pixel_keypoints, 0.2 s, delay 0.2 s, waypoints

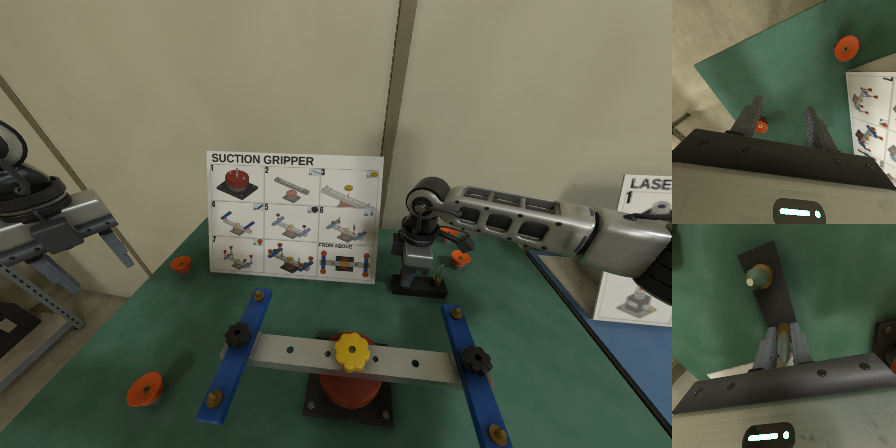R 159 121 514, 0 80 61, -18 60 -78, 19. L -382 76 362, 0 79 61, 65 -47 60, 57. Base. Head 5 38. Camera 453, 0 -79 -61

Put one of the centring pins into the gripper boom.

R580492412567552419568567430 L205477501 B500500500
